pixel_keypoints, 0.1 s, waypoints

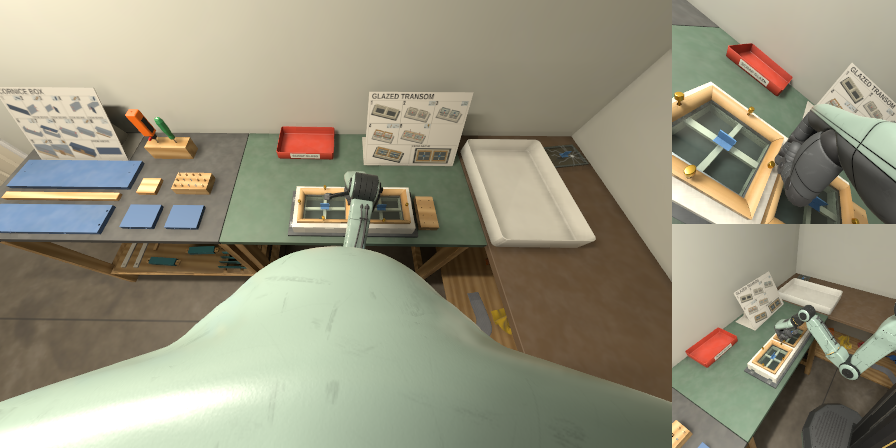R 55 -96 842, 0 47 88, 0 -88 47, 0, tips 27 52 97, 23 57 149, 8 53 90, -13 48 80. Base. Head 0 62. Camera 813, 0 -47 -88

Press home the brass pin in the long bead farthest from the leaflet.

R503435456503470461503462462t500500500i500501500m500500501r500500500 B500500500 E498500
